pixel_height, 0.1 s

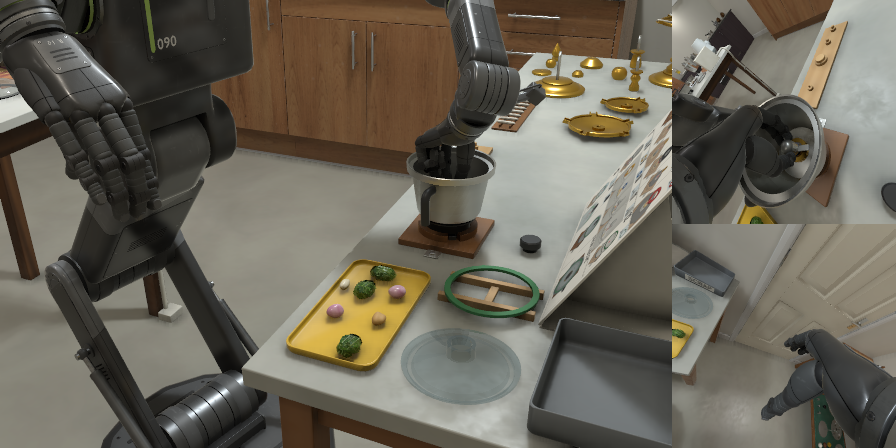R -219 265 613, 0 100 0, 76 0 -65, 96, tips 15 -12 123, 21 106 124, 4 106 125, -13 107 122, -28 104 102. L 173 493 1089, -1 100 -1, 42 0 -91, 17, tips 16 -31 124, 24 -63 125, 7 -63 125, -10 -43 55, -22 -42 51. Base. Camera 584, -1 46 89, 100 3 0

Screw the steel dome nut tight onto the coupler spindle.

R107182319 L449185092500506499485t500488496i499506498m500505498r500500501l501501501 B500500500
